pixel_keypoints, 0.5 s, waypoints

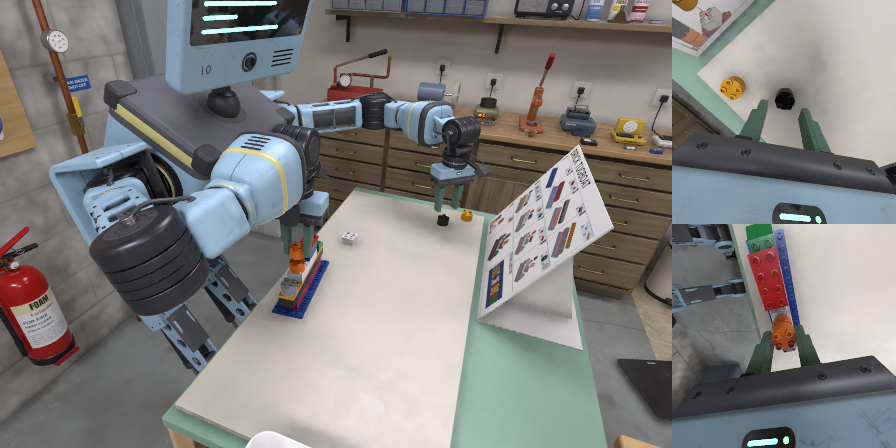R -75 48 758, -3 86 51, 96 16 -22, 30. L 304 -52 1066, -3 85 52, -93 17 -32, 44. Base. Camera 571, 3 -85 -52

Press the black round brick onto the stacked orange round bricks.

R459459507451537505470542508 L614424513 B500500500
